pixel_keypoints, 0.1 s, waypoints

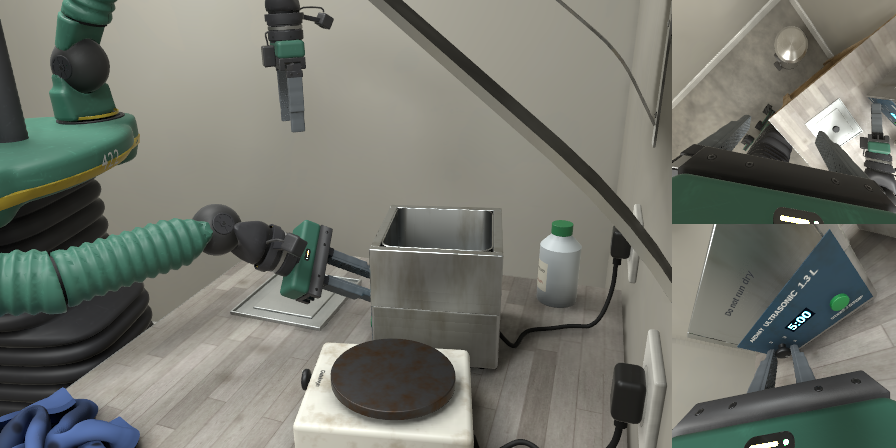R 60 96 904, 87 34 36, -15 88 -45, 25. L -82 -197 1097, 5 93 35, 23 33 -91, 110. Camera 459, -5 -94 -35

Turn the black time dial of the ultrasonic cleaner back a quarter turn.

R471549504538582495537600505 L451245500462352500450335500
